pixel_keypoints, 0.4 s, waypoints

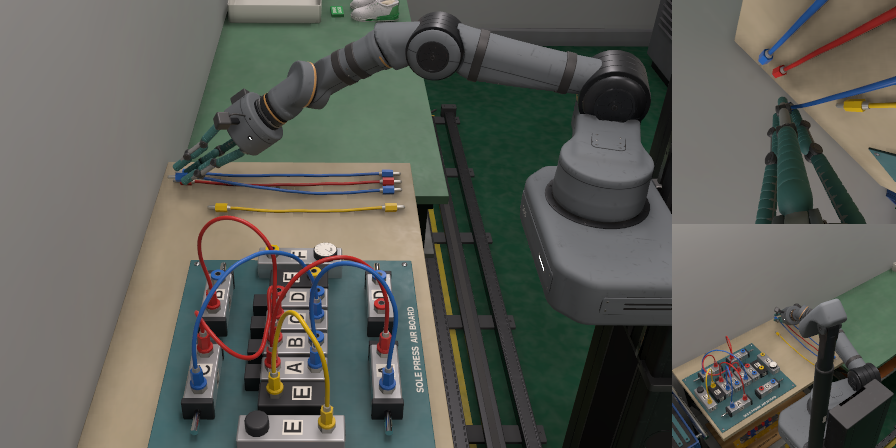R -282 -100 1485, -79 48 38, 61 65 45, 19. Base. Camera 853, 1 -81 -59

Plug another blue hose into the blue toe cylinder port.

R384347473345420473355426469 B500500500
